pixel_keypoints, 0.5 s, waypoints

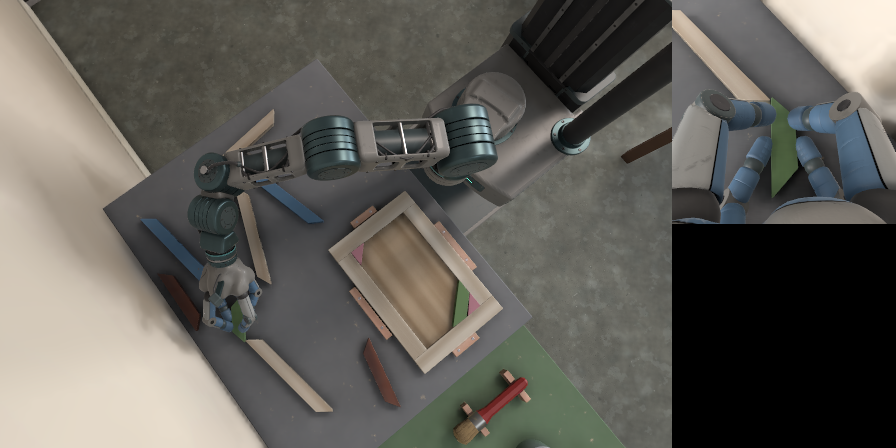R -216 209 973, 5 87 49, -73 -30 61, 33, tips 0 -24 155, 19 0 153, 0 28 157, -28 0 157. Base. Camera 1878, 0 -18 -98

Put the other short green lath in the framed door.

R396565451410643458400631449t500500500i498500499m500489495r511500495 B500500500
